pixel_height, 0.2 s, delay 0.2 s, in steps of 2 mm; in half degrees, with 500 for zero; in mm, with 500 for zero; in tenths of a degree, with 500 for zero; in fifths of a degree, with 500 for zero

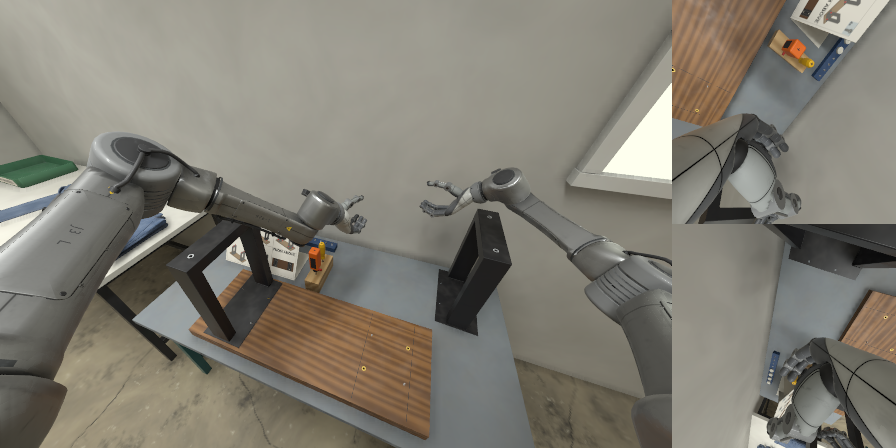R 328 402 692, -75 1 66, 1 100 -1, 62, tips 12 12 134, 24 90 135, 7 90 135, -11 91 131. L 75 418 625, 64 0 77, -1 -100 1, 62, tips 12 -12 134, 25 -90 135, 6 -90 135, -11 -91 131. Base. Head -2 37. Camera 1571, 0 61 79, 100 0 0

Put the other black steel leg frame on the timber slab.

R428193585500500500501t500500500i500501500r500500500 L358207577500500500499t500499500i500500500m500499500r500500500 B506429382
